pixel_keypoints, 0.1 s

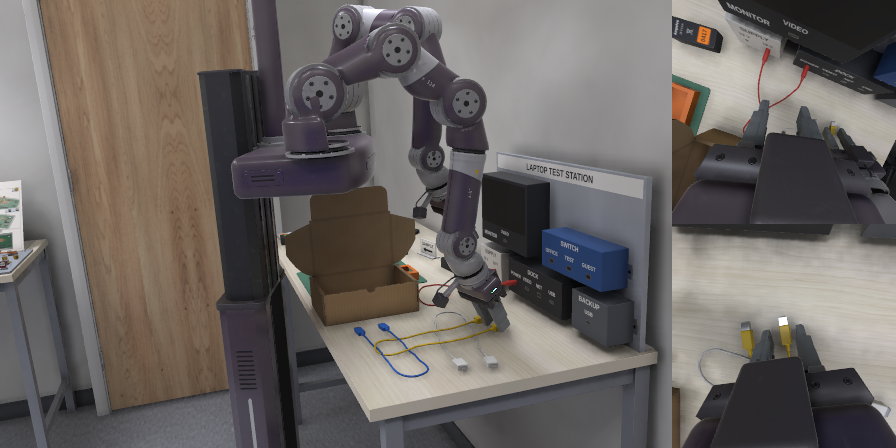R 345 210 1290, 46 78 42, 50 16 -85, 34. L 307 25 1417, 47 78 40, 43 19 -88, 42. Base. Camera 540, -7 -97 -22

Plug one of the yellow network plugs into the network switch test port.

R637586501649640501666653501 L607453500635518500619510500 B500500500
